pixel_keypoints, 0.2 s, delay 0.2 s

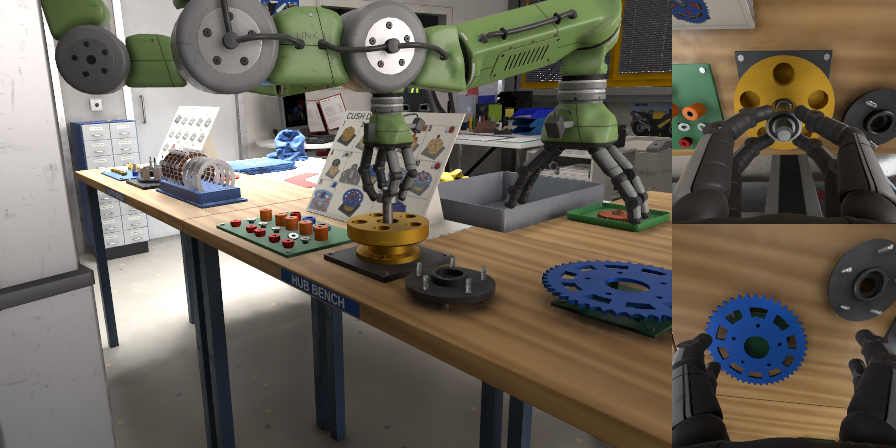R 338 -21 776, 3 97 24, -72 -14 68, 126, tips 18 -85 140, 18 85 140, -18 85 140, -18 -85 140. L 97 -57 1025, 3 97 25, 57 19 -80, 21, tips 19 18 146, 18 -19 146, -18 -18 146, -18 18 146. Base. Camera 1183, -3 -97 -25

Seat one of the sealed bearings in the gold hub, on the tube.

R740350500t500500500i500500500m500500500r500500500 L550387509555483514546479503t500494498i500508498m501508498r501492498 B500500500
